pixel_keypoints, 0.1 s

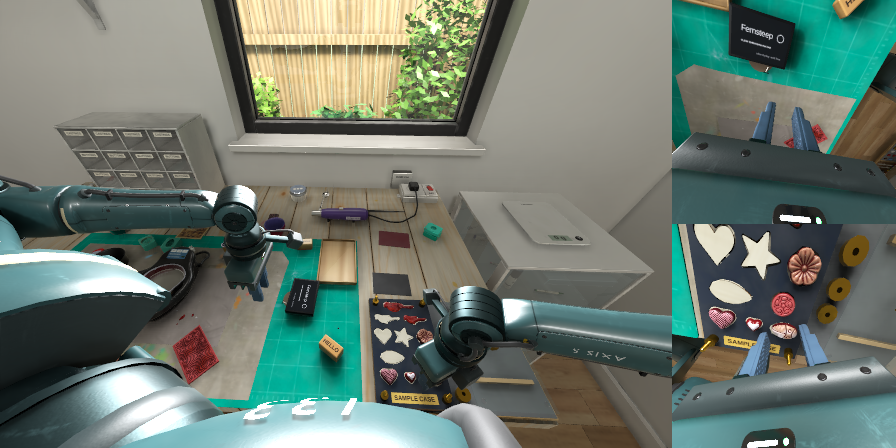R 187 284 450, 1 78 63, 92 -26 30, 42. L -161 139 513, -2 78 63, -9 63 -77, 24. Base. Head 28 40. Camera 548, 0 -77 -64

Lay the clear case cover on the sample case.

R615682516 L412536500 E499500
